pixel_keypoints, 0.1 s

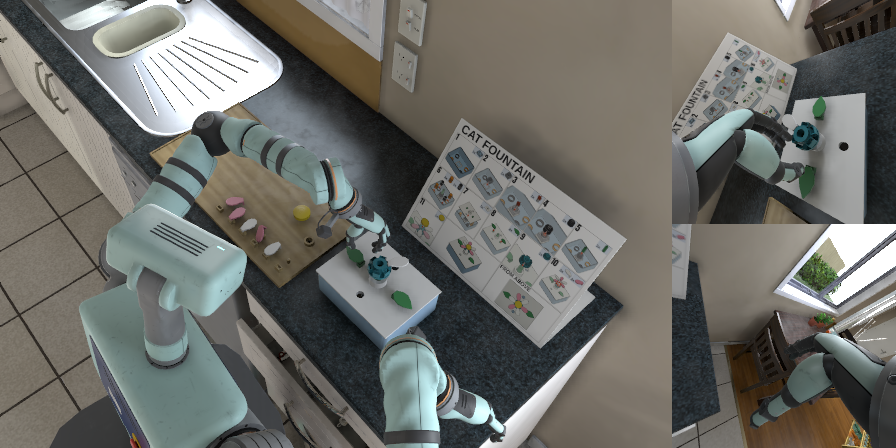R 193 304 1000, 0 59 81, 97 20 -15, 81, tips 13 -10 103, 18 89 104, 3 90 105. L 57 44 1320, -12 60 79, -99 -5 -11, 32, tips 13 -17 104, 20 -62 105, 5 -62 105. Base. Camera 1269, 0 -59 -80

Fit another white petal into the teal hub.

R638749501592782501657806501 L518473518496523519525530516t500500500i500500500m500500500 B500500500
